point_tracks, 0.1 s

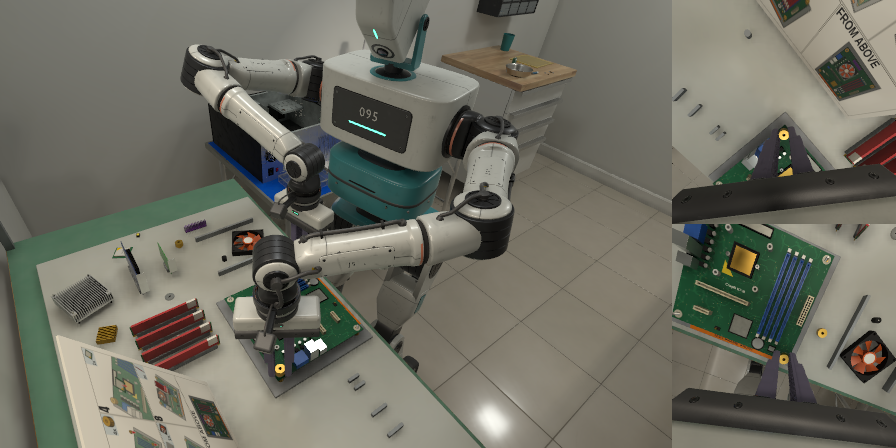R -78 84 914, -7 78 62, -77 -44 46, 16. L -99 254 702, -7 78 62, -99 0 -10, 17. Base. Camera 703, 7 -78 -63
0: (302.3, 218.7, 0.839)
1: (307.1, 263.2, 0.906)
2: (295.7, 255.7, 0.922)
10: (277.3, 324.4, 0.627)
11: (268.6, 366.5, 0.700)
12: (289.5, 365.7, 0.704)
base: (0.000, 0.000, 0.000)

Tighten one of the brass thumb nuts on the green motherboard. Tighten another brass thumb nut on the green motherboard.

0: (302.3, 218.5, 0.840)
1: (303.4, 263.6, 0.904)
2: (299.2, 254.8, 0.925)
10: (276.7, 324.9, 0.626)
11: (271.3, 363.2, 0.705)
12: (286.8, 370.2, 0.696)
